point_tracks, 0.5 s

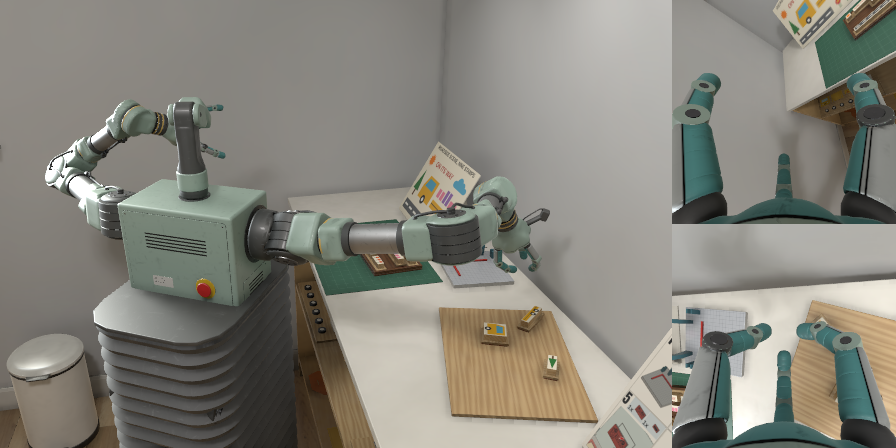R 457 96 1534, 44 66 61, -26 75 -61, 34, tips 0 -25 146, 22 13 147, -21 13 146. L -352 -249 1777, 75 11 66, 40 71 -58, 142, tips 0 82 147, 71 -41 147, -71 -41 147. Base. Camera 846, -1 -92 -40
0: (508.3, 230.2, 1.461)
1: (522.4, 253.5, 1.551)
2: (520.7, 270.7, 1.518)
3: (0.000, -0.025, 0.146)
4: (0.022, 0.013, 0.147)
5: (-0.021, 0.013, 0.146)
10: (172.3, 126.4, 1.698)
11: (219.6, 153.6, 1.730)
12: (203.0, 117.6, 1.824)
13: (0.000, 0.082, 0.147)
14: (0.071, -0.041, 0.147)
15: (-0.071, -0.041, 0.147)
base: (0.000, 0.000, 0.000)

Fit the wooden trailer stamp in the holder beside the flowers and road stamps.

0: (533.4, 254.0, 1.450)
1: (529.4, 292.0, 1.525)
2: (531.5, 304.2, 1.477)
3: (0.000, -0.025, 0.147)
4: (0.021, 0.013, 0.147)
5: (-0.022, 0.013, 0.146)
10: (172.4, 126.4, 1.698)
11: (219.7, 153.6, 1.730)
12: (203.1, 117.6, 1.823)
base: (0.000, 0.000, 0.001)
